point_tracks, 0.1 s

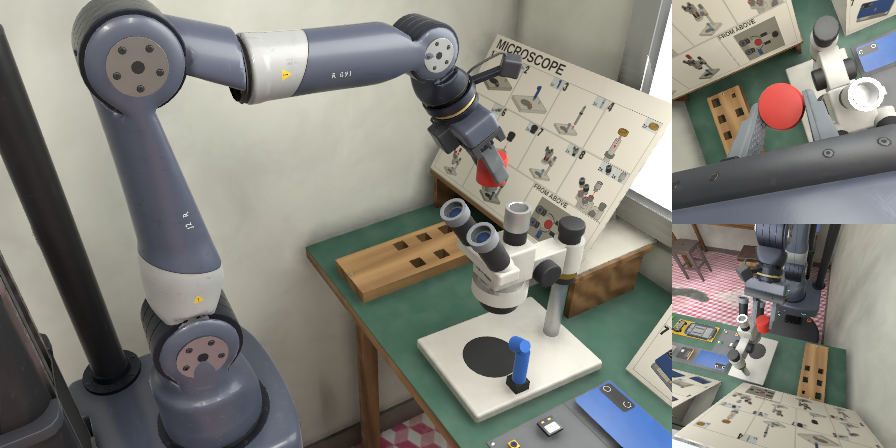R 220 -83 868, 53 57 63, 35 53 -78, 41. Base. Camera 766, -6 -82 -57
0: (455.2, 106.6, 0.793)
1: (477.6, 155.5, 0.891)
2: (500.6, 174.7, 0.844)
base: (0.000, 0.000, 0.000)

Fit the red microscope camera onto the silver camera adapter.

0: (469.8, 98.8, 0.746)
1: (495.4, 153.5, 0.839)
2: (515.4, 170.8, 0.799)
